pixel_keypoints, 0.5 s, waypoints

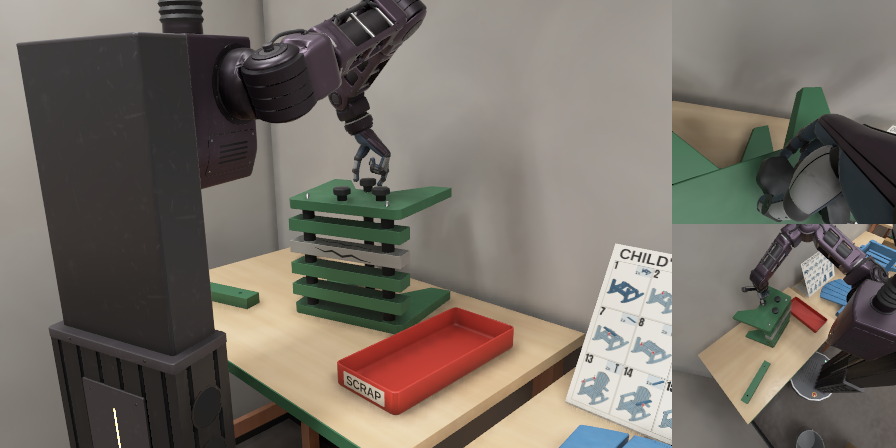R 75 -102 1316, -23 95 23, 97 20 13, 27, tips 13 12 105, 13 67 105, 5 36 62, -8 34 55, -18 33 50. Base. Camera 1290, -4 -97 -26

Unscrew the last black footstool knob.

R541358482523427513540440485i500500500m500500500r500500500l501500499 B500500500
